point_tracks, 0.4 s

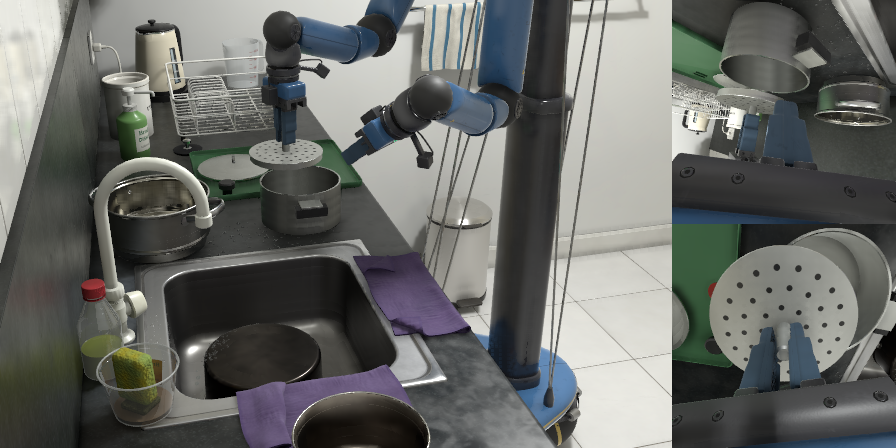R -106 -184 1706, 1 91 42, 59 34 -74, 15. L 28 -131 1554, -61 40 68, -59 35 -73, 0. Base. Camera 1630, -1 -90 -43
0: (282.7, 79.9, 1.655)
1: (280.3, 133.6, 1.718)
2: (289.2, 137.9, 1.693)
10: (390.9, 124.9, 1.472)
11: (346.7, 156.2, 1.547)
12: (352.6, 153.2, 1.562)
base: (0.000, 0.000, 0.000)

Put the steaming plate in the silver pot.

0: (290.4, 84.7, 1.636)
1: (289.6, 139.7, 1.694)
2: (294.8, 142.3, 1.679)
10: (390.9, 125.1, 1.472)
11: (346.6, 156.4, 1.547)
12: (352.6, 153.4, 1.561)
